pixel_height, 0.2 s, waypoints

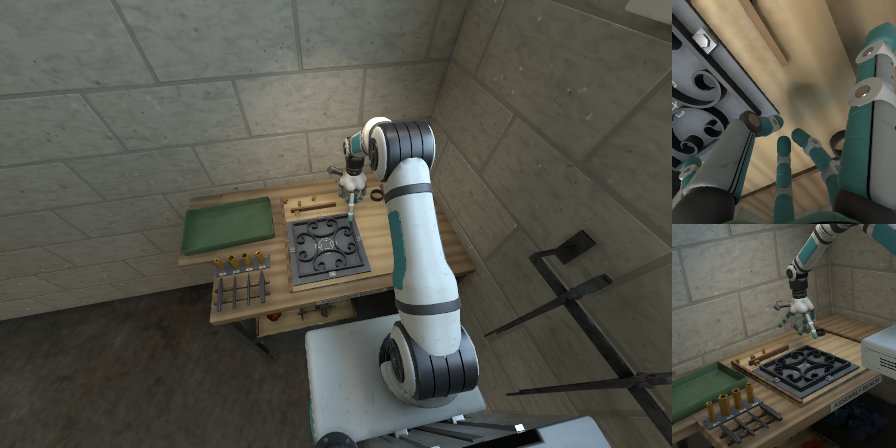R 66 763 701, 0 100 -1, 98 0 22, 17, tips 0 -15 147, 111 -36 131, 10 15 147, -10 13 146, -112 -37 129. Base. Camera 854, 0 80 60, 100 0 0

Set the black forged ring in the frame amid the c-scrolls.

R358194091501499500499t500500499i502499498m500499499r501499500l500500500 B500500500
